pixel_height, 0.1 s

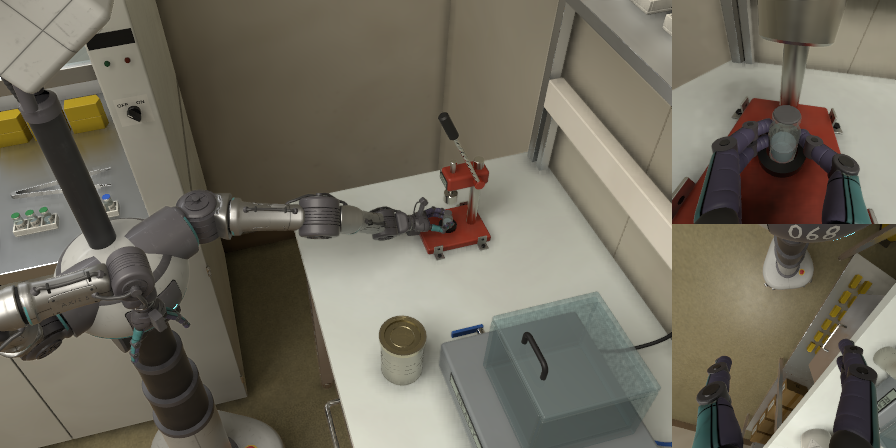R -345 907 613, 0 100 0, 70 0 71, 83, tips 0 -50 96, 8 49 97, -8 49 97. L 204 1155 1097, 91 27 32, 33 0 -94, 18, tips 0 15 96, 8 -14 97, -8 -15 97. Camera 1200, -4 72 69, 100 6 0

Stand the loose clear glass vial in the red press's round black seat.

R159338294 L446219045500500500485t500493498i500505499m500506498
